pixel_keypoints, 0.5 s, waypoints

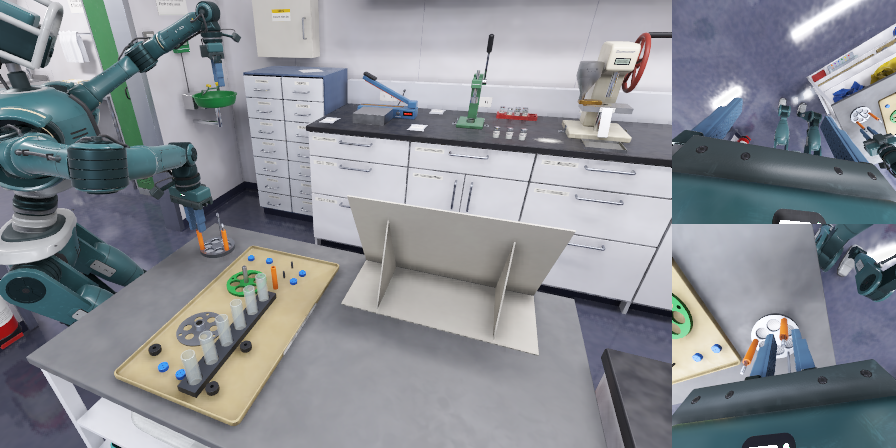R -389 6 1036, 2 87 48, -88 -22 42, 22. L -412 -505 1300, 2 87 49, 38 45 -81, 110. Base. Camera 592, -2 -87 -49

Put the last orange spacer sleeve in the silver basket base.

R367426434379493435370486442 L377229500 B500500500
